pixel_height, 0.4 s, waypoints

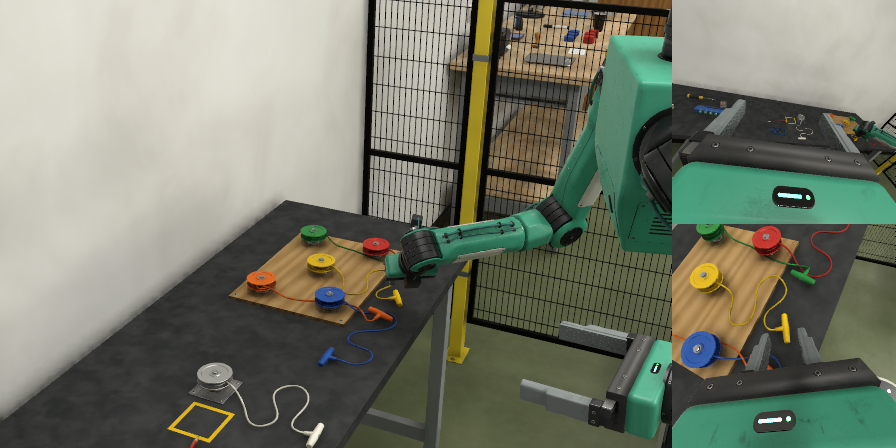R 169 936 1705, -9 71 70, 99 -1 14, 40. L 243 517 765, -84 7 54, 53 -7 84, 110. Base. Camera 1020, 1 42 91, 100 -2 0

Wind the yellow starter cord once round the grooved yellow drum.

R399292034500503500500 L551359502500500500500 B500500500
